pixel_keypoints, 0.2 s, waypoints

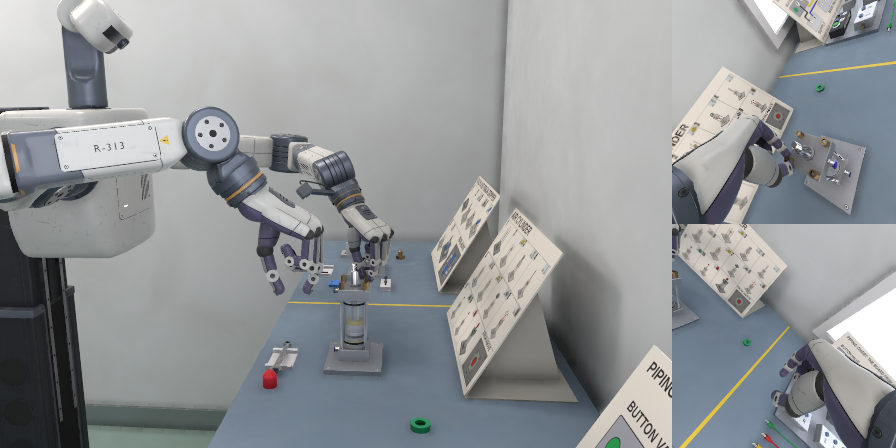R -57 81 818, 1 98 21, 100 -2 8, 12, tips 15 28 124, 16 66 126, 7 44 74, -10 40 66, -22 39 60. L 62 99 1211, 1 98 21, -71 -14 69, 0, tips 15 -36 124, 16 -56 125, 7 -44 67, -10 -40 59, -21 -40 53. Base. Camera 517, -1 -98 -20

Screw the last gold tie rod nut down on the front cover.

R455457500443589499471588500t500500500i500500500m500499500r500500500l500500500 L530485501527570504533575496t501490497i502511496m500500498r500499498l500499498 B500500500
